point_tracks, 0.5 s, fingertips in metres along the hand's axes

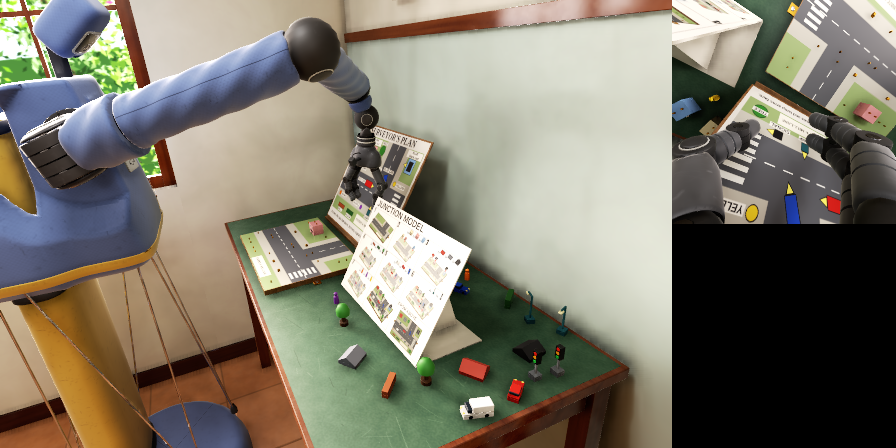R 98 -92 1403, 2 90 44, -75 -28 60, 62, tips 0 -43 176, 15 42 178, -15 42 178. Base. Camera 702, -10 -91 -39
0: (364.8, 161.2, 1.351)
1: (374.1, 198.6, 1.379)
2: (354.7, 192.8, 1.428)
3 thumb: (0.000, -0.043, 0.176)
4 index: (0.015, 0.042, 0.178)
5 middle: (-0.015, 0.042, 0.178)
base: (0.000, 0.000, 0.000)

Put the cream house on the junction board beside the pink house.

0: (405.5, 161.2, 1.263)
1: (415.0, 200.1, 1.302)
2: (389.1, 196.3, 1.326)
4 index: (0.015, 0.041, 0.178)
5 middle: (-0.015, 0.041, 0.178)
